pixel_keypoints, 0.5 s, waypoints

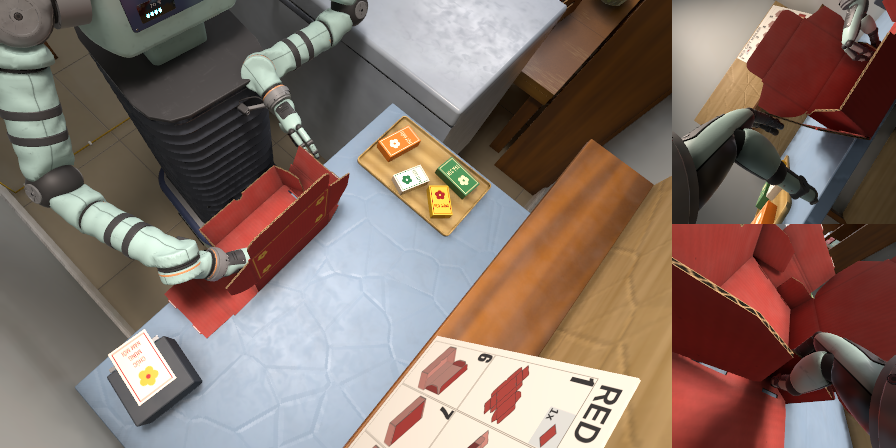R -183 105 896, 12 51 85, 89 -44 14, 0, tips 11 33 104, 18 43 106, 4 42 105. L -74 -175 945, 40 69 60, -42 -45 79, 81, tips 12 11 103, 18 -89 104, 3 -90 105. Base. Camera 903, 9 -36 -93

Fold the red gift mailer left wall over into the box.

R401535514414575513422569513t506532482i497478488m500490494 L417347465435406467454422466t500499500i500500500m500500500 B500500500
